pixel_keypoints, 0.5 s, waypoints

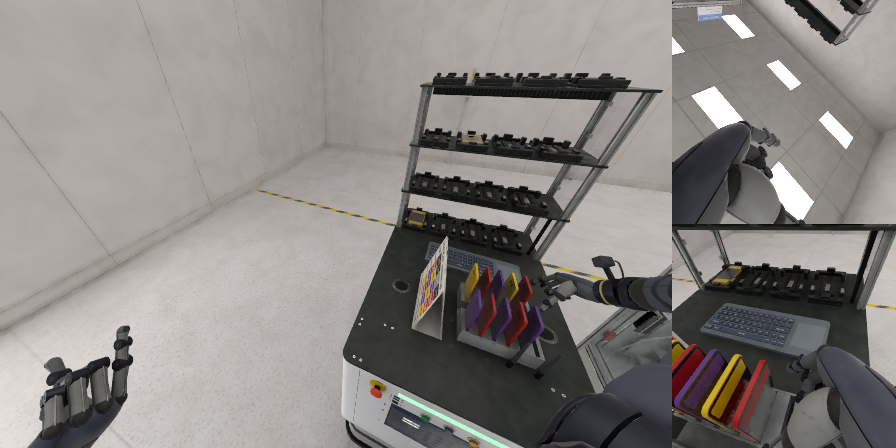R 600 212 674, -60 57 56, 41 -38 83, 72, tips 15 -13 123, 15 104 124, 6 44 74, -10 41 66, -21 39 60. L -351 179 318, -39 -87 30, -90 42 7, 72, tips 15 12 123, 15 -106 123, 6 -44 74, -10 -41 66, -22 -39 59. Base. Head -20 34. Camera 679, 0 -82 -57

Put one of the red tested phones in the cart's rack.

R726588538686630531677598537t500499499i499501499m500500500l500500500 L259834500228704500280669501i500500500m500499499r500500500l500500500
